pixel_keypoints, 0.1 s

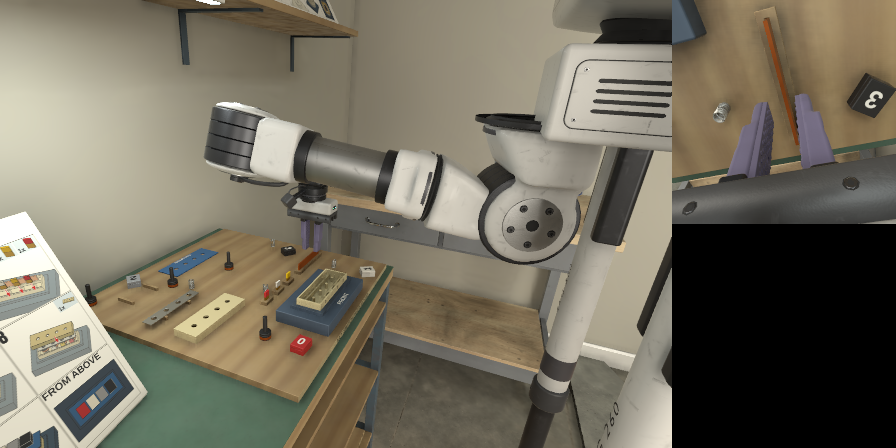R -61 52 951, -5 94 35, -92 -18 35, 20. Base. Camera 450, 5 -93 -36

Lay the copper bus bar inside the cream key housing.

R475462502 B500500500
